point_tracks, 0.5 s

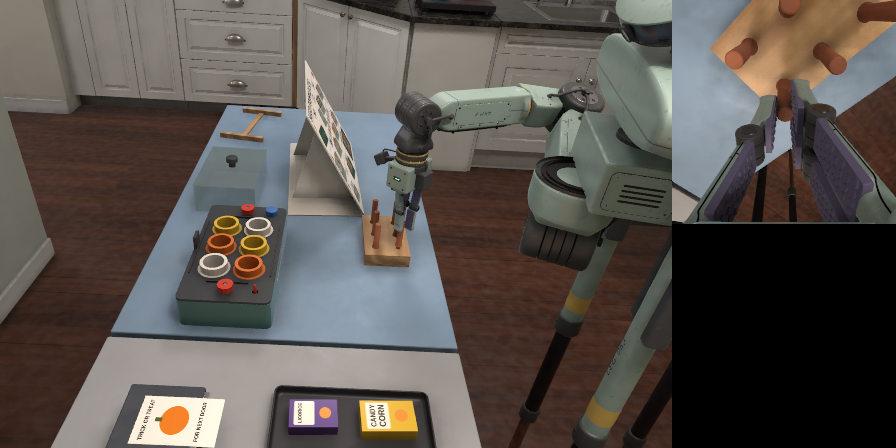R 143 -5 1121, -5 83 55, 67 -38 63, 10. Base. Camera 710, 5 -83 -55
0: (408.3, 171.3, 1.054)
1: (396.8, 223.2, 1.111)
2: (405.2, 217.9, 1.131)
base: (0.000, 0.000, 0.000)

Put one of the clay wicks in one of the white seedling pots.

0: (389.3, 153.1, 0.996)
1: (378.7, 208.6, 1.054)
2: (386.9, 203.8, 1.072)
base: (0.000, 0.000, 0.001)
